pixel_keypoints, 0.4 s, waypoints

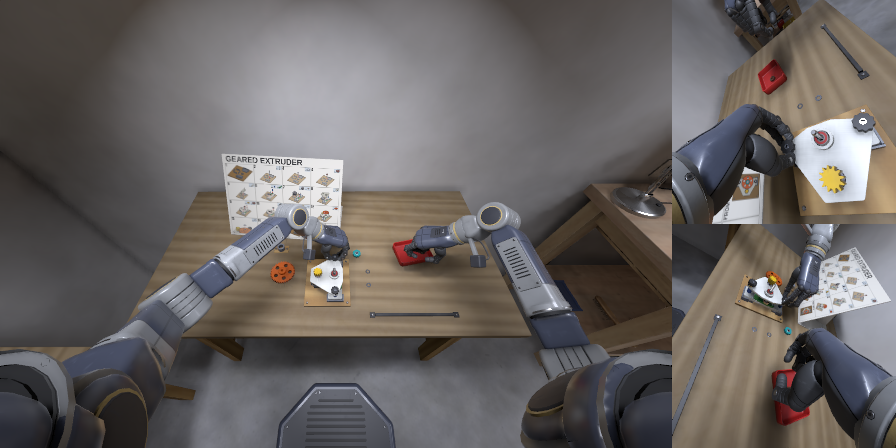R 251 105 702, 0 64 77, -94 -26 22, 10, tips 17 29 107, 18 65 108, 6 43 74, -10 40 66, -21 39 60. L -3 106 775, -1 64 77, -98 16 -15, 16, tips 15 -29 125, 25 -61 126, 6 -60 125, -10 -42 57, -22 -41 51. Base. Head 0 50. Camera 733, 0 -64 -77

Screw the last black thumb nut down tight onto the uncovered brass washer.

R596514499588553499578549499t500500500i500501500m500500499r500500500l501500500 L499514501495545509502549493t501488497i498508497m500505498r501501501l501500500 B500500500
